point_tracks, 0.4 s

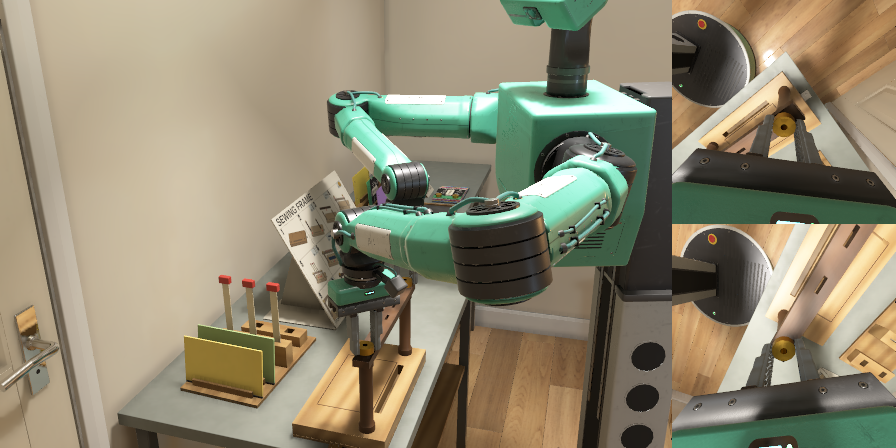R 140 112 1404, 3 94 35, -94 15 -30, 28. L 49 203 1167, 4 94 35, -93 16 -34, 27. Base. Camera 802, -3 -94 -35
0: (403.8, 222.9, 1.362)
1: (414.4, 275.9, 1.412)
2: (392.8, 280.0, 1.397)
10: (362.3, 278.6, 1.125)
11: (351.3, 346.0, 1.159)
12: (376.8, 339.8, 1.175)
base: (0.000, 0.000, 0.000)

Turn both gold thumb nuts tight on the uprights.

0: (403.8, 223.0, 1.361)
1: (413.1, 280.3, 1.392)
2: (394.1, 276.1, 1.414)
10: (362.9, 278.8, 1.124)
11: (353.4, 340.0, 1.177)
12: (376.1, 345.8, 1.156)
